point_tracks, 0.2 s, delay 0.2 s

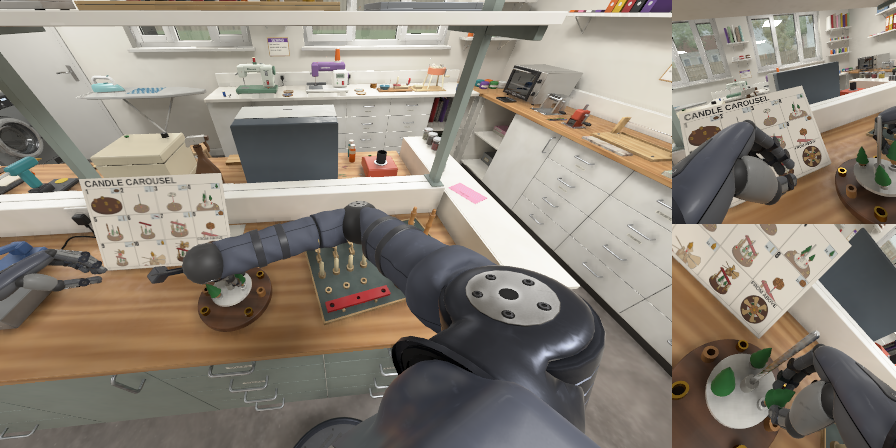R -266 143 618, 4 71 70, -23 -68 70, 16, tips 15 28 124, 24 59 125, 6 59 125, -10 42 58, -21 41 53. L -534 112 504, 53 33 78, 0 92 -39, 5, tips 15 -37 125, 21 -57 126, 4 -57 126, -12 -57 122, -28 -60 109. Base. Head -41 43. Camera 638, 0 -73 -68
0: (220.3, 247.2, 0.534)
1: (237.0, 281.1, 0.606)
2: (238.0, 269.9, 0.631)
3: (0.015, 0.028, 0.124)
4: (0.024, 0.059, 0.125)
5: (0.006, 0.059, 0.125)
6: (-0.010, 0.042, 0.058)
7: (-0.021, 0.041, 0.053)
10: (4.8, 262.9, 0.411)
11: (92.3, 279.2, 0.499)
12: (96.9, 268.0, 0.509)
13: (0.015, -0.037, 0.125)
14: (0.021, -0.057, 0.126)
15: (0.004, -0.057, 0.126)
16: (-0.012, -0.057, 0.122)
17: (-0.028, -0.060, 0.109)
base: (0.000, 0.000, 0.000)
head: (-0.723, 0.750)

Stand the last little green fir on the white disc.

0: (220.8, 248.1, 0.537)
1: (237.5, 279.3, 0.613)
2: (238.1, 272.7, 0.628)
3: (0.015, 0.033, 0.123)
4: (0.023, 0.056, 0.124)
5: (0.006, 0.055, 0.124)
10: (5.3, 262.6, 0.411)
11: (92.7, 279.1, 0.499)
12: (97.4, 267.7, 0.509)
13: (0.015, -0.036, 0.125)
17: (-0.028, -0.059, 0.109)
head: (-0.721, 0.751)
